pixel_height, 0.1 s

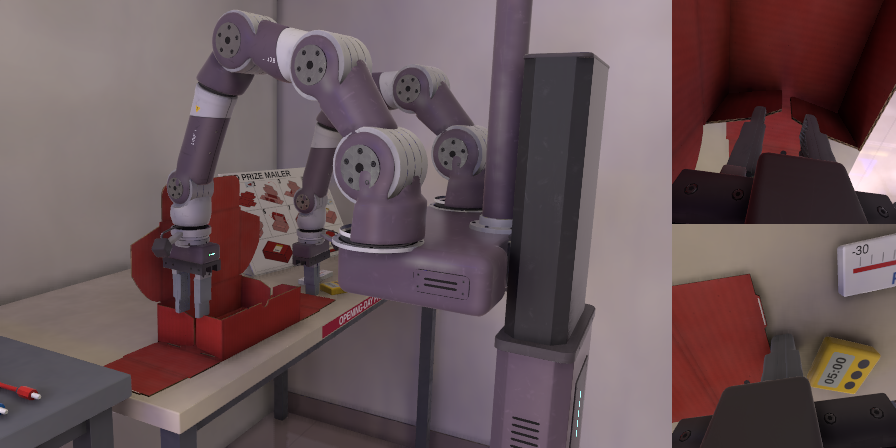R -50 422 1387, 3 100 4, 50 -5 86, 0. L -256 352 1034, -1 100 1, 86 2 -50, 37. Base. Camera 435, 0 18 98, 100 -2 0

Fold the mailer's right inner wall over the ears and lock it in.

R310290011501501499500 L193313070499500499502 B500500500
